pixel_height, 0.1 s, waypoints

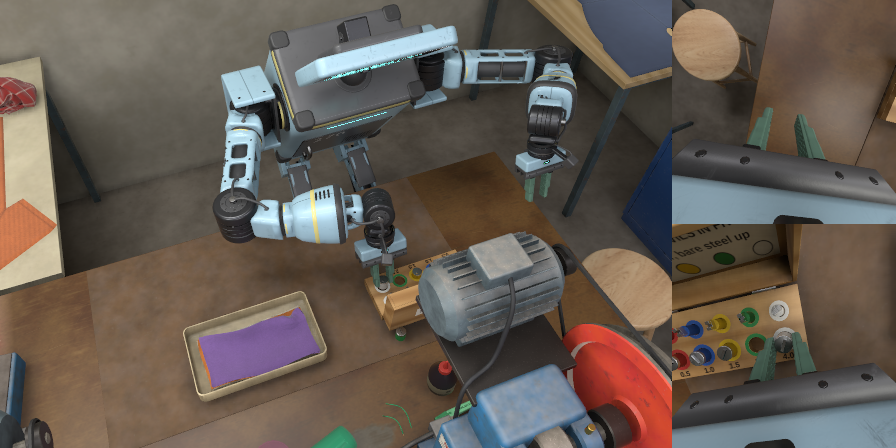R 98 1183 773, 9 97 -24, -93 0 -36, 23. L 495 1126 990, 10 96 -25, -93 0 -37, 32. Base. Camera 1239, -1 78 62, 100 1 0

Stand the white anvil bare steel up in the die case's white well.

R382279051500500500477 L535193112500500499500 B500500500
